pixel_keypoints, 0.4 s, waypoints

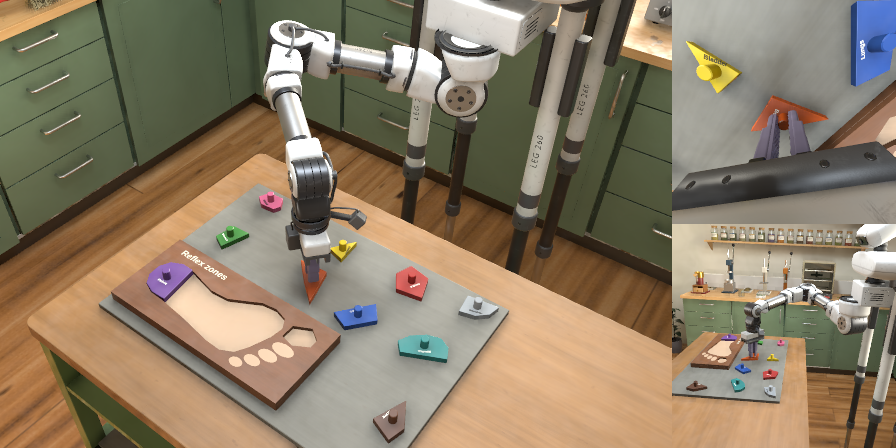R -46 90 1330, -1 75 66, 23 65 -73, 14. Base. Camera 1000, 1 -74 -67

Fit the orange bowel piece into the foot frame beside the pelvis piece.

R460465464462534463461545470 B500500500
